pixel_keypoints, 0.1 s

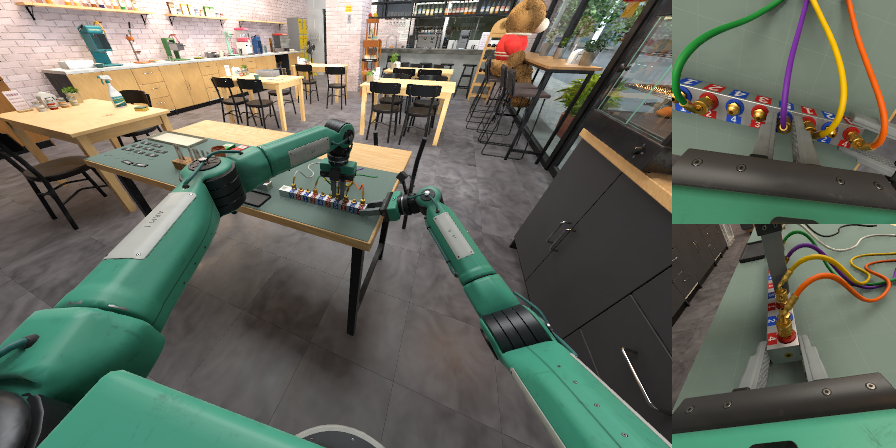R 100 -52 769, -86 7 51, 38 -59 71, 35. L 8 -103 785, 0 77 64, 95 20 -24, 18. Camera 473, 0 -77 -64

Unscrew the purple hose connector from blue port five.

R563470500525482505530471495 L501407500505458492497451507
